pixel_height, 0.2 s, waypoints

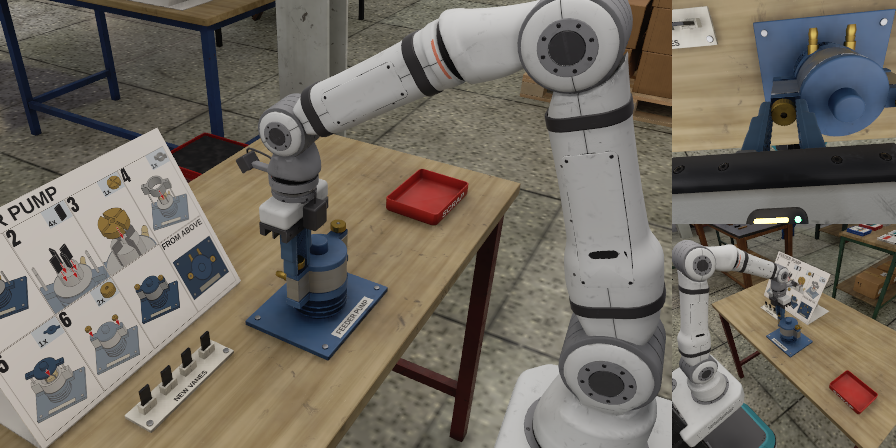R -56 589 800, 0 100 0, 51 0 86, 23. Camera 725, 0 55 84, 100 0 0

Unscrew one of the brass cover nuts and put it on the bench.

R296260136500444500477
